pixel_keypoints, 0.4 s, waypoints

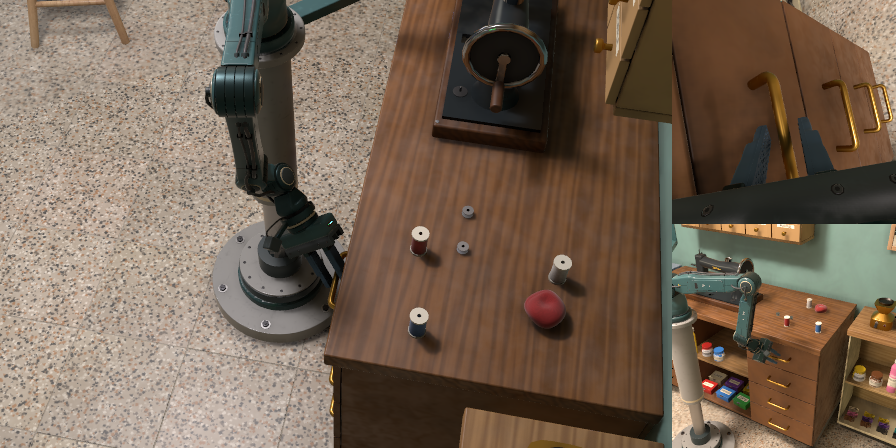R 0 102 1675, 49 83 25, -75 26 61, 30. Camera 2087, 0 -59 -81

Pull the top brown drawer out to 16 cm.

R468501500504577505496581494
